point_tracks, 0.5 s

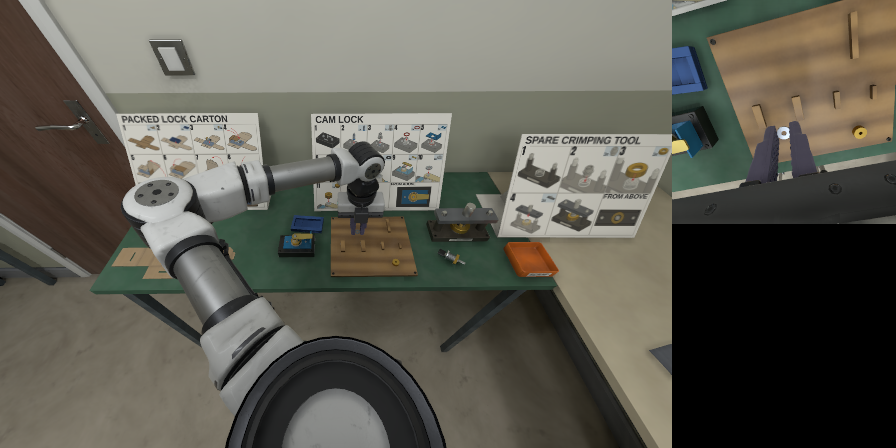R 60 15 700, 0 65 76, 100 -1 1, 14. Base. Head 0 50. Camera 634, 0 -64 -77
0: (360.0, 196.9, 0.609)
1: (350.6, 228.6, 0.700)
2: (362.8, 228.5, 0.700)
base: (0.000, 0.000, 0.000)
head: (-0.002, 0.872)

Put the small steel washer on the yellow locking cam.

0: (300.3, 194.2, 0.601)
1: (301.2, 226.7, 0.692)
2: (308.7, 226.6, 0.692)
